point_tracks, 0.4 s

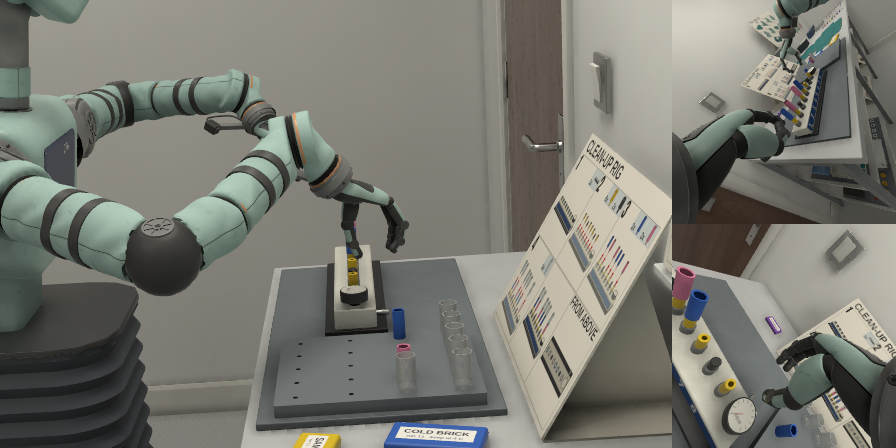R 55 33 1598, 14 95 28, 94 -21 26, 38, tips 13 14 104, 20 64 105, 5 64 105. L -90 -78 1993, 23 97 5, -60 10 79, 0, tips 28 -65 80, 24 -92 102, 5 -34 53. Base. Camera 576, -7 -96 -26
0: (362.9, 165.2, 1.565)
1: (355.0, 250.8, 1.591)
2: (392.6, 242.0, 1.606)
3: (0.013, 0.014, 0.104)
4: (0.020, 0.064, 0.105)
5: (0.005, 0.064, 0.105)
10: (268.8, 113.1, 1.987)
11: (281.5, 179.7, 2.001)
12: (287.9, 178.2, 1.985)
13: (0.028, -0.065, 0.080)
14: (0.024, -0.092, 0.102)
15: (0.005, -0.034, 0.053)
base: (0.000, 0.000, 0.000)

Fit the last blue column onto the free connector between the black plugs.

0: (380.3, 188.9, 1.493)
1: (371.7, 278.2, 1.518)
2: (411.0, 268.7, 1.533)
4: (0.020, 0.065, 0.105)
13: (0.028, -0.066, 0.079)
